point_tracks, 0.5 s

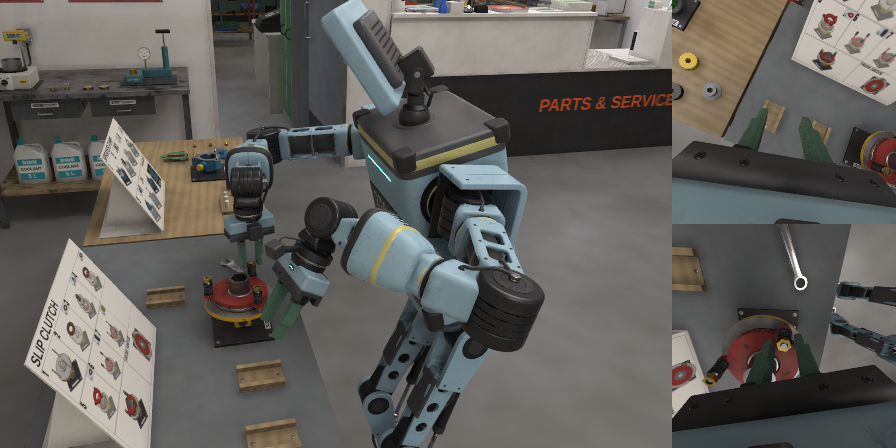R -208 90 1426, -2 90 45, 87 -20 45, 28. L -108 172 1008, -48 86 17, -44 -41 80, 45. Base. Camera 855, 2 -90 -44
0: (247.7, 215.6, 1.373)
1: (240.7, 262.0, 1.416)
2: (259.2, 257.4, 1.437)
10: (305.7, 263.4, 0.988)
11: (266.5, 312.1, 1.034)
12: (279.6, 332.4, 0.982)
base: (0.000, 0.000, 0.000)

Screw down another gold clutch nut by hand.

0: (244.9, 209.0, 1.359)
1: (239.1, 257.1, 1.397)
2: (255.1, 250.4, 1.428)
10: (305.7, 263.3, 0.988)
11: (266.5, 312.1, 1.034)
12: (279.6, 332.4, 0.982)
